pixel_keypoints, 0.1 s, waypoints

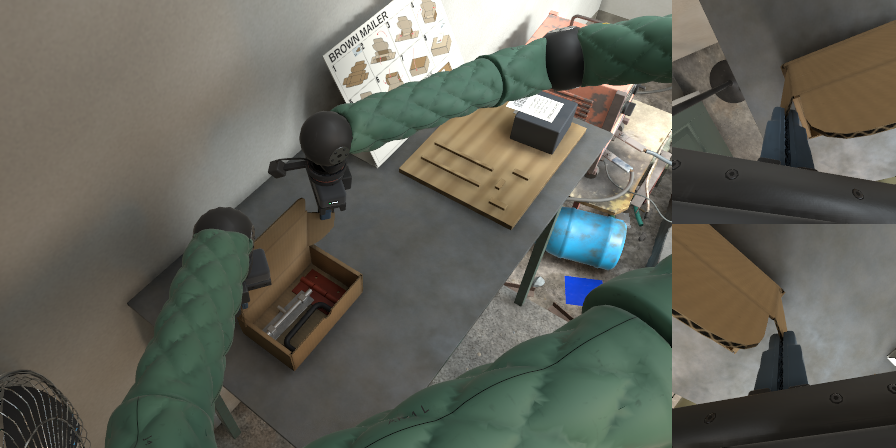R -22 -24 1115, -3 55 83, -27 -81 52, 2. L -166 135 1004, -3 56 83, 95 -24 19, 2. Camera 1041, -6 -61 -79

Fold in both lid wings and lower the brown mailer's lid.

R491426498490492497487474500 L398565501414611502398618501
